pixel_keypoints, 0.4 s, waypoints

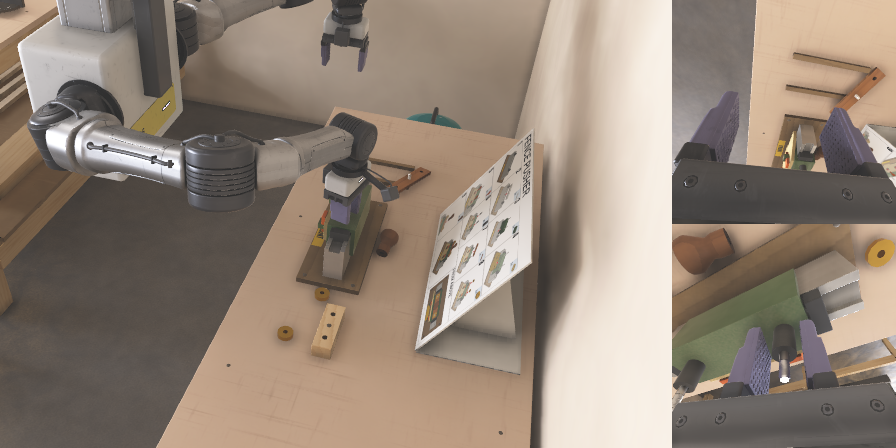R 18 -27 1397, -6 77 63, -49 53 -69, 30. L 18 -382 1642, -6 77 63, 97 20 -15, 75. Base. Camera 989, 6 -77 -63

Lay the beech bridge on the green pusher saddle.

R510368462511437464498456463 L532228504541305502515296503 B500500500
